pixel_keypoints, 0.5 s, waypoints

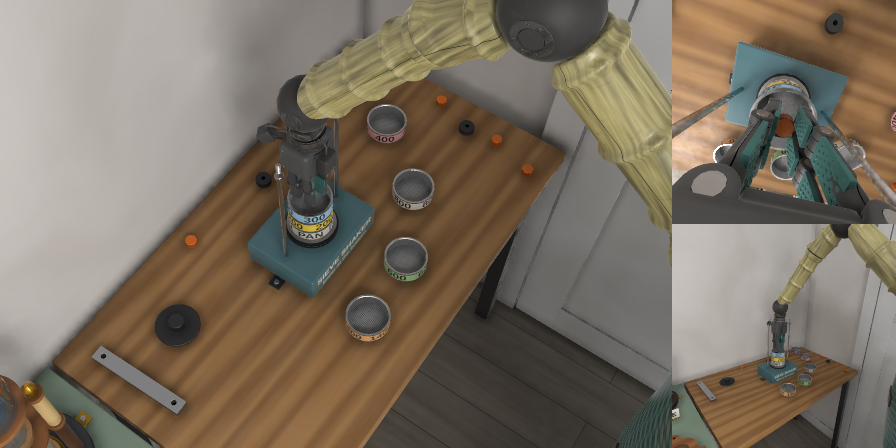R -47 -63 1528, -1 51 86, 58 -70 42, 18. Camera 1458, 0 -52 -86

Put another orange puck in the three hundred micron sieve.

R471401519467469519477451516
